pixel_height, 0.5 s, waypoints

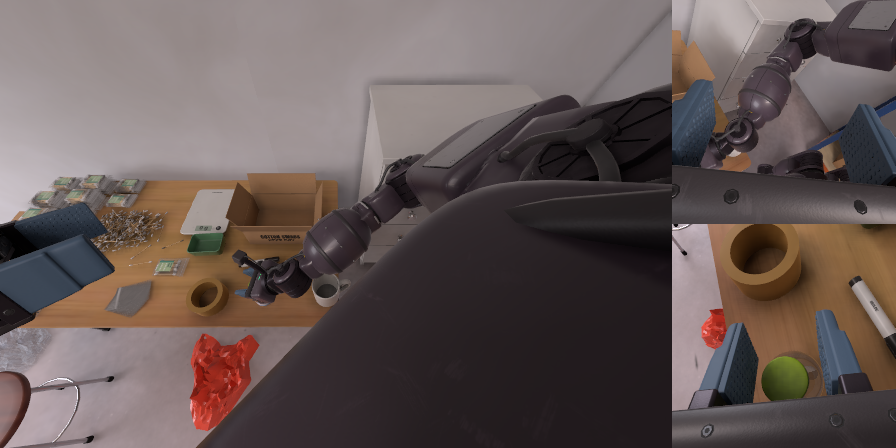R -239 592 205, -81 57 13, 15 -1 99, 46. L -243 186 108, 69 21 69, 71 -36 -61, 94. Camera 718, 0 83 56, 100 0 0

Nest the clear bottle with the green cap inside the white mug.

R244280142500500500480 L082238532
